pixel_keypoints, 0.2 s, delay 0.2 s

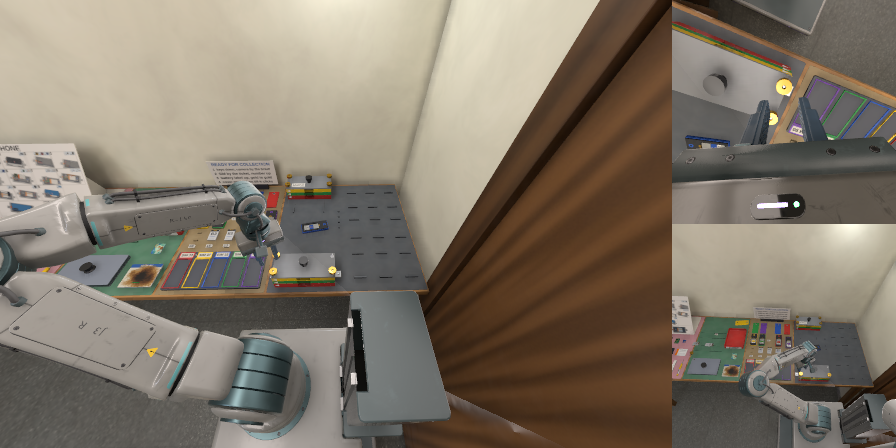R -199 100 657, -1 67 74, -88 34 -32, 32. Base. Head -91 47. Camera 704, 0 -68 -74

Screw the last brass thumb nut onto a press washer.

R422509497440543497423554497 B500500500 E501500
